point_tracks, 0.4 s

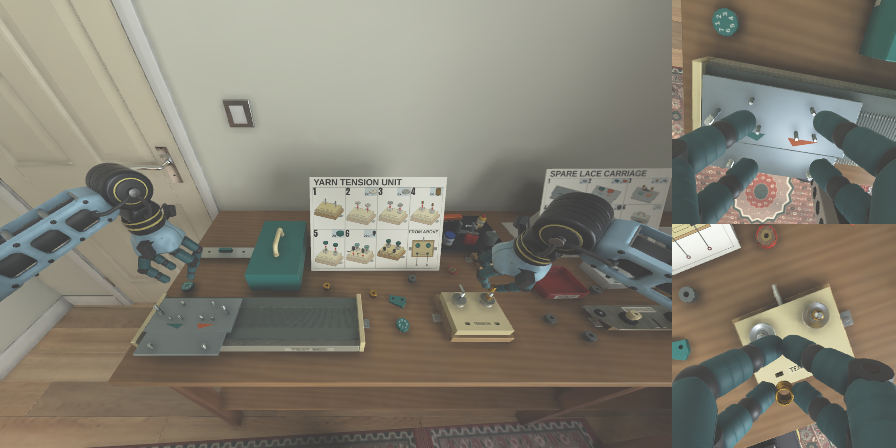R 351 120 497, 10 55 83, 94 23 -26, 0, tips 19 -7 130, 19 6 130, -19 13 132, -19 -13 132. L -358 105 516, 0 77 64, 99 -11 13, 36, tips 19 26 131, 19 -26 131, -19 -26 131, -19 26 131. Base. Head 0 40. Camera 596, 0 -76 -65
0: (525.8, 253.5, 0.398)
1: (487.9, 275.8, 0.500)
2: (498.0, 278.4, 0.495)
3: (0.019, -0.007, 0.130)
4: (0.019, 0.006, 0.130)
5: (-0.019, 0.013, 0.132)
6: (-0.019, -0.013, 0.132)
10: (151.8, 229.9, 0.438)
11: (192.2, 267.1, 0.519)
12: (166.1, 270.5, 0.512)
13: (0.019, 0.026, 0.131)
14: (0.019, -0.026, 0.131)
15: (-0.019, -0.026, 0.131)
16: (-0.019, 0.026, 0.131)
base: (0.000, 0.000, 0.000)
head: (0.000, 0.699)

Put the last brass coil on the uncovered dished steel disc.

0: (526.8, 253.9, 0.397)
1: (488.5, 276.0, 0.500)
2: (498.6, 278.7, 0.495)
3: (0.019, -0.006, 0.130)
4: (0.019, 0.001, 0.129)
5: (-0.019, 0.005, 0.129)
6: (-0.019, -0.005, 0.129)
10: (152.0, 229.9, 0.437)
11: (192.5, 267.1, 0.518)
12: (166.2, 270.4, 0.511)
16: (-0.019, 0.026, 0.132)
base: (0.000, 0.035, 0.000)
head: (-0.001, 0.699)
